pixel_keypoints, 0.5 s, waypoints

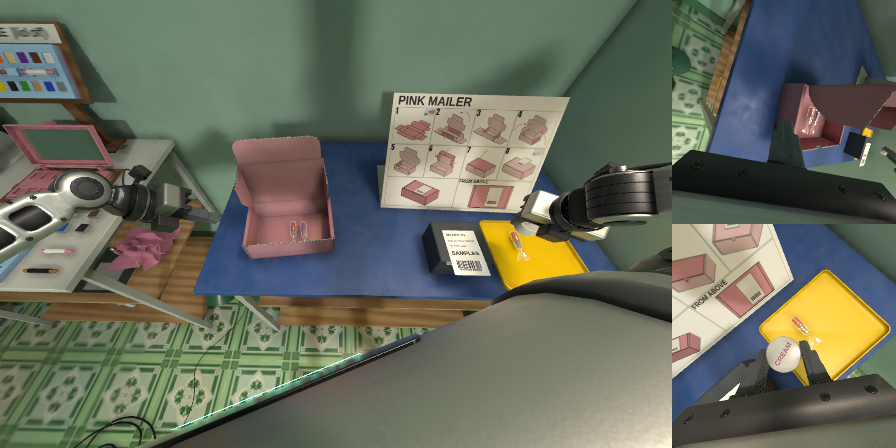R 425 1 491, 25 16 96, 86 41 -29, 42. L -289 -14 524, 52 17 83, 82 -39 -43, 0. Base. Head -19 55. Camera 1311, 0 -57 -82

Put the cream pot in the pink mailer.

R640450585604467562627473583 L315471500 B500500500 E500500
